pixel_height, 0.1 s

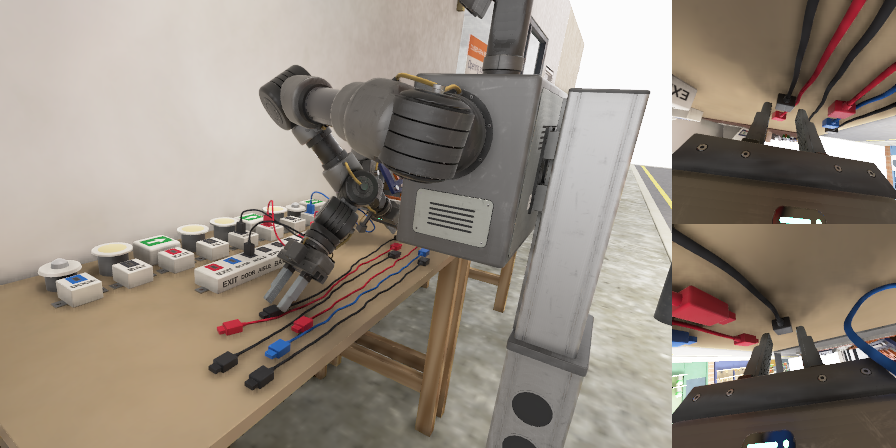R 226 369 1205, 55 69 48, -65 0 76, 34. L -91 370 697, -51 70 -51, 70 0 -71, 34. Base. Camera 400, 2 28 96, 100 -7 0

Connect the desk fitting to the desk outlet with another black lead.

R397234020500500500500 L276304019500500500500 B500500500
